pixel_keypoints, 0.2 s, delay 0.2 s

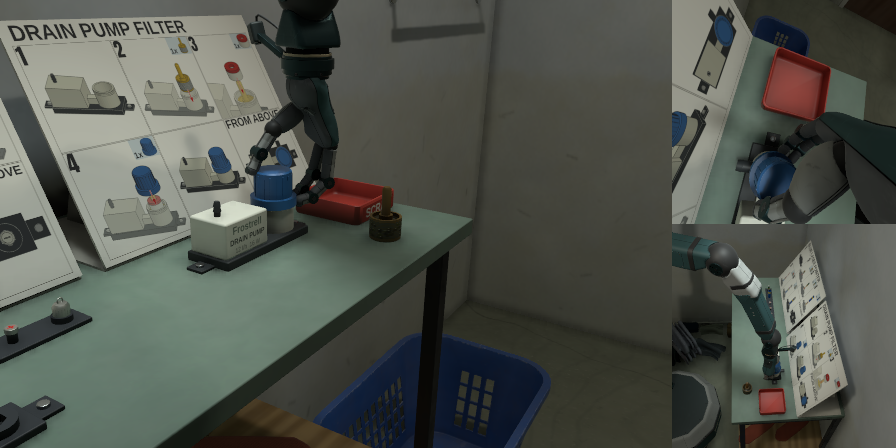R -75 -56 834, -54 84 -1, 68 45 57, 59, tips 16 10 125, 22 83 125, 3 84 125. Base. Camera 1122, 2 -94 -33

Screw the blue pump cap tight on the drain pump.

R500326451422413516462458476t500532494i499479497m502489498 B500500500
